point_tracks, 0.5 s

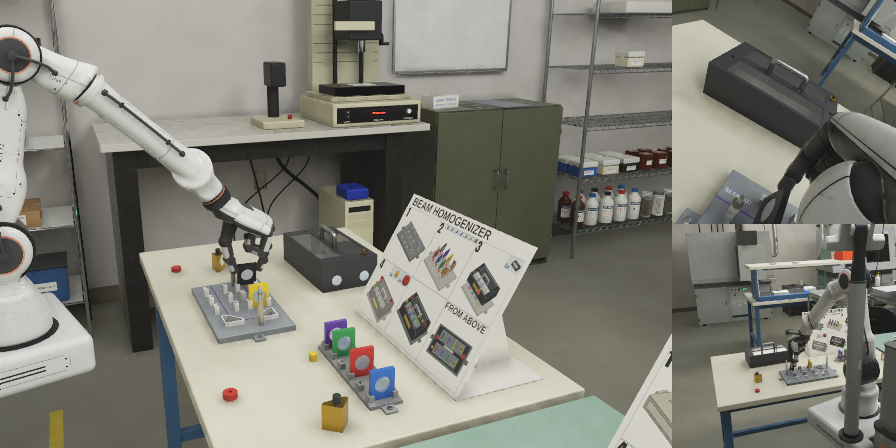R -213 99 1575, -7 92 39, 91 -10 39, 24, tips 22 34 176, 21 95 178, 10 64 89, -14 60 79, -31 60 72. Camera 625, 0 -96 -29
0: (247.5, 218.3, 1.528)
1: (237.7, 265.3, 1.566)
2: (255.3, 263.1, 1.583)
3: (0.022, 0.034, 0.176)
4: (0.021, 0.095, 0.178)
5: (0.010, 0.064, 0.089)
6: (-0.014, 0.060, 0.079)
7: (-0.031, 0.060, 0.072)

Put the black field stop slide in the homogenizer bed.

0: (245.6, 217.9, 1.536)
1: (240.3, 265.2, 1.573)
2: (251.7, 263.7, 1.584)
3: (0.023, 0.059, 0.170)
4: (0.025, 0.072, 0.171)
6: (-0.015, 0.061, 0.079)
7: (-0.030, 0.059, 0.073)
